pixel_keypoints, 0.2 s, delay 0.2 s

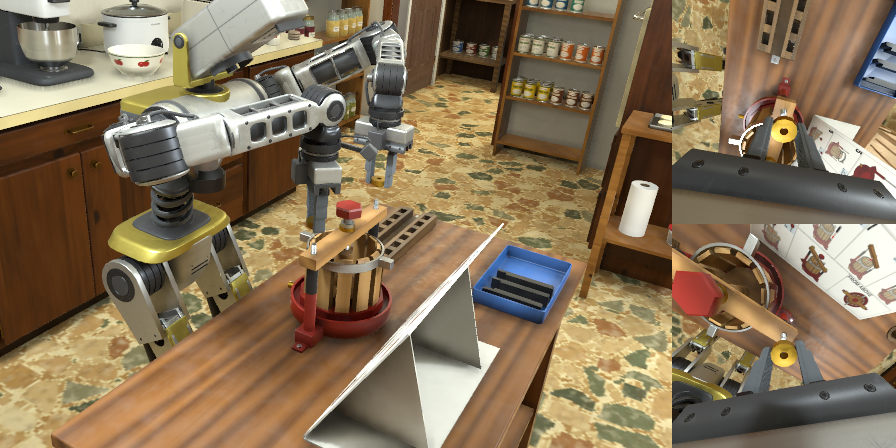R -36 -6 1162, -7 90 43, 29 43 -85, 33. L 89 -93 1360, -7 90 44, 88 26 -39, 31. Base. Camera 764, 7 -90 -44

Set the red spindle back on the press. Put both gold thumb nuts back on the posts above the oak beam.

R482411507474497502483513511 L547360506546444510536441500 B500500500
